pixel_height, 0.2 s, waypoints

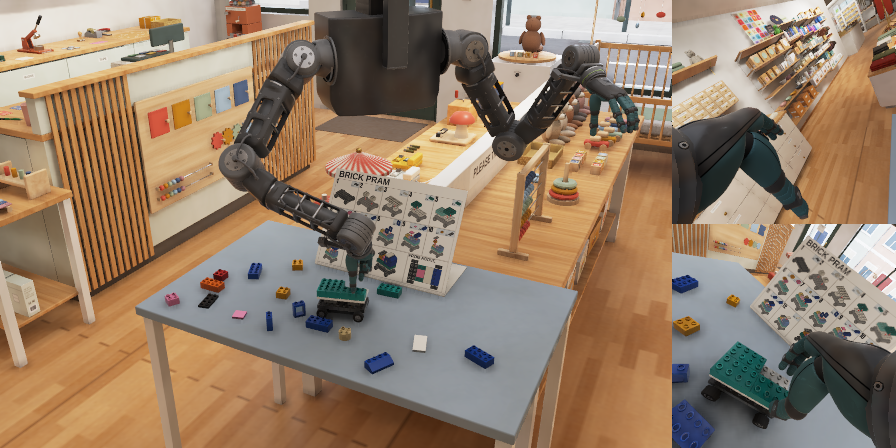R 33 859 1480, -4 100 0, 22 0 98, 49, tips 14 15 124, 24 79 125, 6 78 125, -10 40 63. L 674 492 1581, 10 94 -33, -30 34 89, 96, tips 15 12 123, 21 -106 124, 4 -106 125, -13 -107 122. Base. Camera 959, -1 42 91, 100 2 0

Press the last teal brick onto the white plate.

R367272104500507500499t501501500i500499500m500500500r500500502 L608129467 B500500500
